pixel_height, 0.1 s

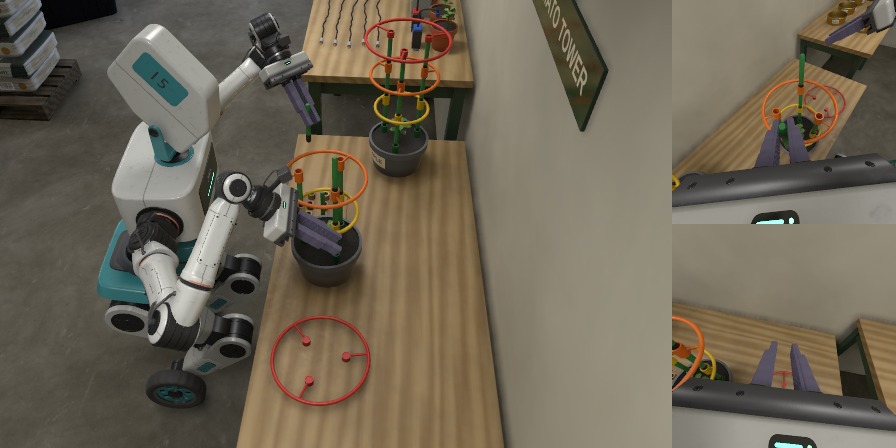R -9 912 796, 77 64 -1, -1 0 -100, 25. L -67 866 1178, 46 70 -55, -77 -1 -64, 13. Base. Camera 1333, 0 73 68, 100 1 0

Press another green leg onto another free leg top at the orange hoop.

R333242421500500500500 L313123485500503499487 B500500500
